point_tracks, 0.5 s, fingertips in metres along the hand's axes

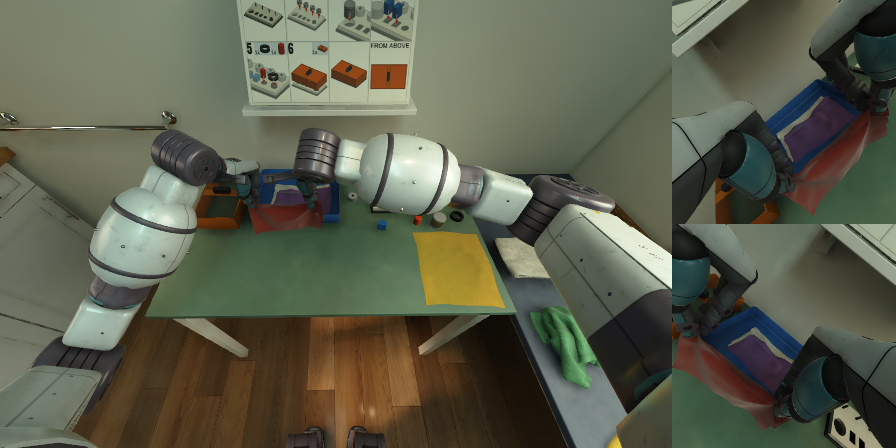R -77 -73 693, 0 62 78, -19 -77 61, 0, tips 20 42 155, 26 61 154, 6 62 155. L -237 -72 692, 0 62 79, -19 77 -61, 0, tips 19 -43 154, 27 -60 154, 6 -58 153. Base. Head 0 52. Camera 693, 0 -61 -79
0: (303.8, 163.8, 0.599)
1: (308.6, 200.1, 0.687)
2: (307.7, 195.2, 0.699)
3 thumb: (0.020, 0.042, 0.155)
4 index: (0.026, 0.061, 0.154)
5 middle: (0.006, 0.062, 0.155)
10: (240.0, 164.2, 0.598)
11: (251.4, 200.4, 0.686)
12: (254.2, 195.5, 0.698)
13 thumb: (0.019, -0.043, 0.154)
14 index: (0.027, -0.060, 0.154)
15 middle: (0.006, -0.058, 0.153)
base: (0.000, 0.000, 0.000)
head: (-0.002, 0.909)

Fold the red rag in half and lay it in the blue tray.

0: (310.0, 162.0, 0.605)
1: (314.0, 198.3, 0.692)
2: (313.0, 193.4, 0.705)
3 thumb: (0.024, 0.078, 0.142)
4 index: (0.029, 0.043, 0.147)
5 middle: (0.007, 0.052, 0.150)
10: (246.2, 162.4, 0.603)
11: (256.8, 198.5, 0.691)
12: (259.4, 193.7, 0.703)
13 thumb: (0.025, -0.074, 0.142)
14 index: (0.029, -0.044, 0.146)
15 middle: (0.007, -0.052, 0.150)
